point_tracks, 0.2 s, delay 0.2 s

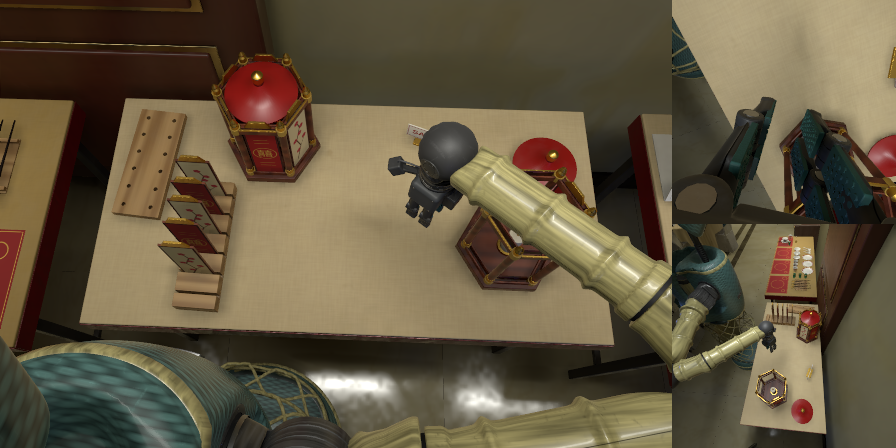R 169 -31 1004, 1 33 94, 64 -73 24, 28. Base. Camera 1252, -1 -34 -94
0: (434.8, 180.6, 0.891)
1: (416.7, 215.6, 0.998)
2: (432.0, 197.2, 1.010)
base: (0.000, 0.000, 0.000)

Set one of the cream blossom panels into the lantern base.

0: (365.7, 188.6, 0.888)
1: (355.8, 223.6, 0.995)
2: (368.9, 203.2, 1.008)
